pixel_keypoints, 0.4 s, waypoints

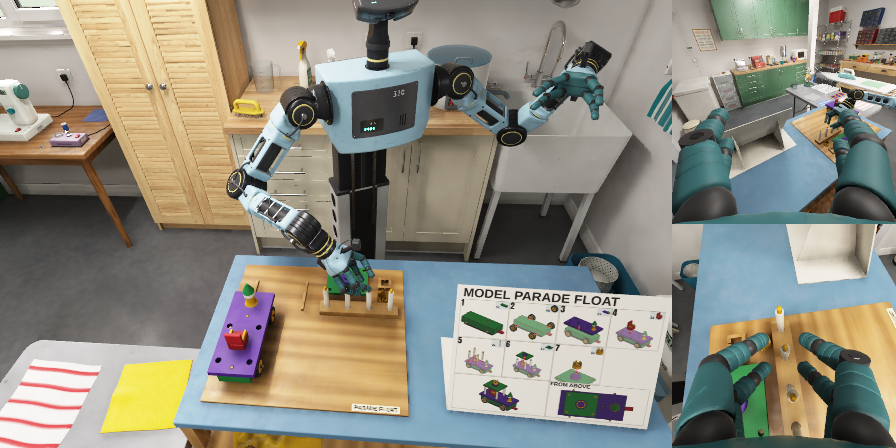R 71 153 1061, 68 64 36, -23 65 -72, 30, tips 19 -23 131, 19 23 131, -19 23 131, -19 -23 131. L 541 -283 958, -57 67 -47, -80 -31 51, 112, tips 19 66 131, 19 -66 131, -19 -66 131, -19 66 131. Base. Camera 945, -4 -75 -66

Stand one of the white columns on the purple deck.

R495550507527582504524600510t500502500i500497500m500497500r500503500 L742281500 B500500500
